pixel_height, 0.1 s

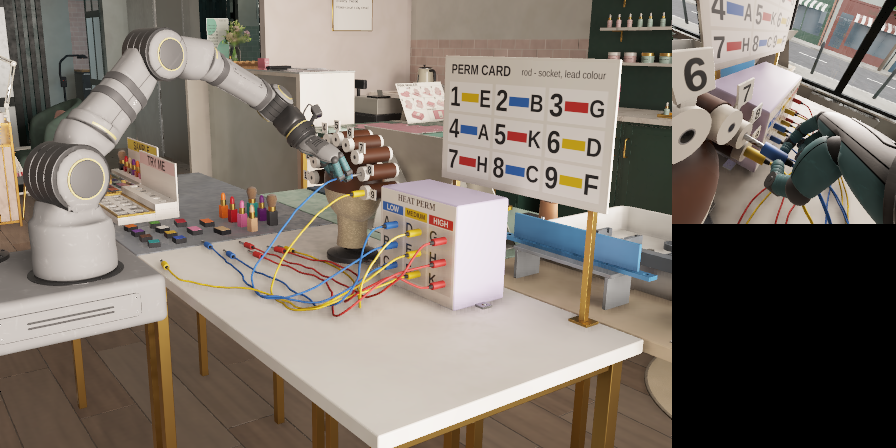R 13 285 1467, 39 88 26, 55 0 -84, 3, tips 16 27 90, 16 48 92, 6 37 55. Base. Camera 486, 0 25 97, 100 0 0

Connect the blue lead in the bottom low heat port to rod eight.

R344179204500500500497t501511495i502489494m500500499 B500500500
